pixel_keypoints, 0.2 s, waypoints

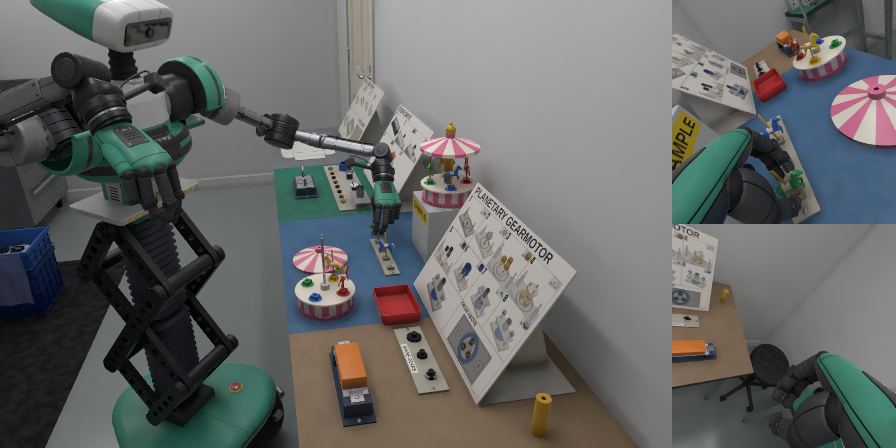R -257 -14 762, 3 90 43, 79 24 -56, 13, tips 15 33 124, 24 61 126, 6 61 125, -10 40 66, -21 39 60. L 120 12 1505, -10 93 36, -14 -37 92, 24, tips 15 -27 125, 24 -66 125, 6 -66 125, -10 -40 66, -22 -39 59. Base. Camera 1512, -4 -90 -43

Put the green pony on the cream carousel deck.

R310365501320480499331487503t500500500m500500500r500499499l500501499 L545446500539502497542508503t500497500i500502500m500502500r500500500l500500500 B500500500
